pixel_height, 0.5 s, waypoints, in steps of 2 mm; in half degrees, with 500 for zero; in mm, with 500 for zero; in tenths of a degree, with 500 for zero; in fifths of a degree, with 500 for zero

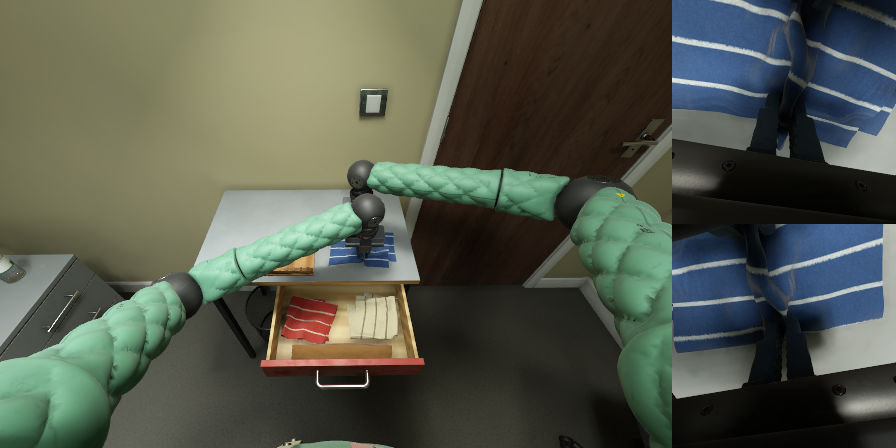R 76 681 620, 0 99 -10, -100 0 0, 7. L 82 695 530, 1 100 9, 100 -1 1, 12. Base. Head 0 46. Camera 1515, 0 72 69, 100 0 0

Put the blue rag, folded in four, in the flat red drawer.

R358229417500500500499 L361253410500500500494 B500500500
